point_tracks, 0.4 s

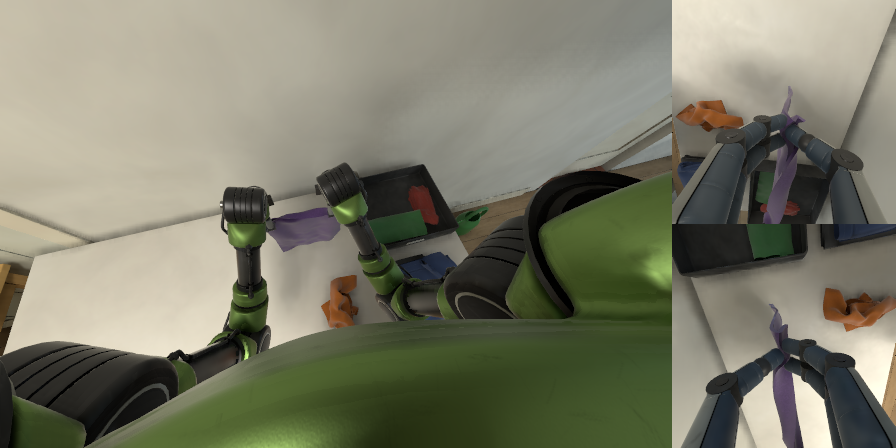R -10 -49 711, 0 44 90, 21 88 -43, 0, tips 0 -9 145, 12 6 146, -12 6 146. L -207 0 687, 0 44 90, -32 -85 41, 0, tips 0 10 145, 12 -4 147, -12 -4 146. Base. Camera 955, 0 -44 -90
0: (331.1, 185.5, 0.603)
1: (331.1, 205.0, 0.716)
2: (332.4, 210.4, 0.707)
3: (0.000, -0.009, 0.145)
4: (0.012, 0.006, 0.146)
5: (-0.012, 0.006, 0.146)
10: (255.1, 202.5, 0.579)
11: (266.8, 220.2, 0.691)
12: (268.1, 225.8, 0.683)
13: (0.000, 0.010, 0.145)
14: (0.012, -0.004, 0.147)
15: (-0.012, -0.004, 0.146)
base: (0.000, 0.000, 0.000)

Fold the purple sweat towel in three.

0: (335.9, 199.5, 0.603)
1: (335.2, 216.9, 0.715)
2: (336.5, 222.4, 0.707)
3: (0.000, 0.013, 0.133)
4: (0.012, -0.011, 0.138)
5: (-0.012, -0.011, 0.137)
10: (257.9, 218.2, 0.579)
11: (269.2, 233.4, 0.691)
12: (270.5, 239.1, 0.682)
13: (0.000, -0.013, 0.133)
14: (0.012, 0.014, 0.137)
15: (-0.012, 0.014, 0.137)
